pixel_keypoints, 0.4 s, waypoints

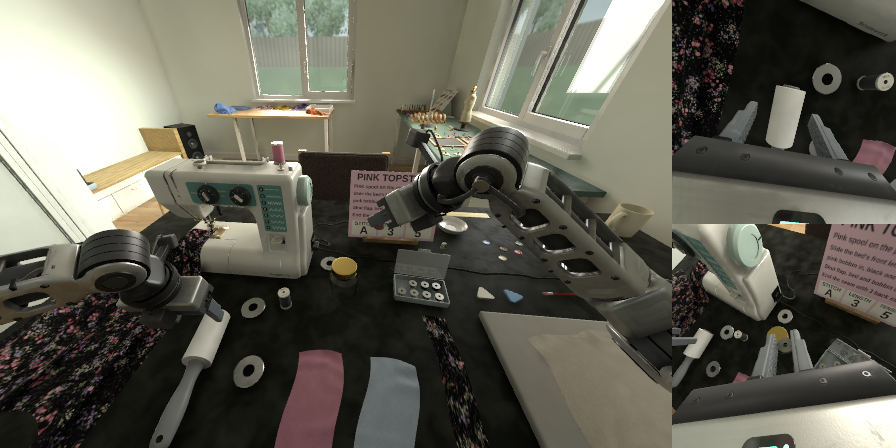R 84 -11 429, -42 27 87, 80 -34 49, 19. L -271 178 436, -1 64 77, 100 -1 2, 72. Base. Head 6 34. Camera 478, 0 -82 -57

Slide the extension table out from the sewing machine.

R535380428491440450505433445 L321555617383559641342559646 B499500500 E499495
